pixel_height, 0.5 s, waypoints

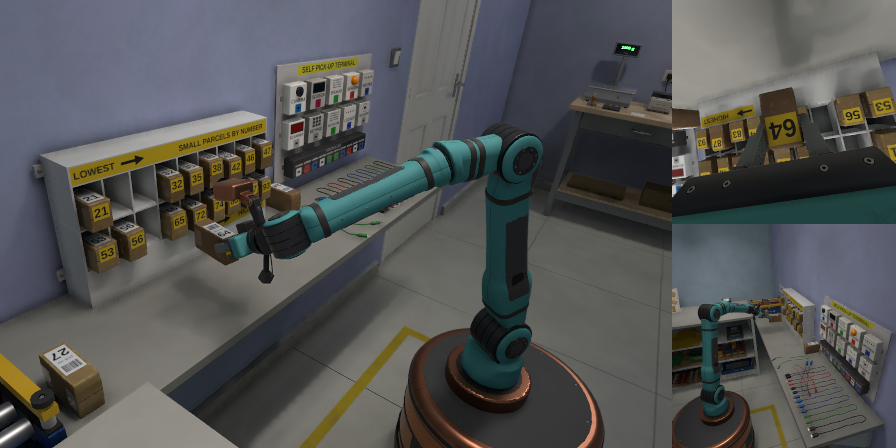R -207 576 972, -66 49 57, -65 0 -76, 43. Base. Camera 728, 4 46 89, 100 -9 0

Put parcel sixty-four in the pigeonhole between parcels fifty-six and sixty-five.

R192245161500486501496 B500500500
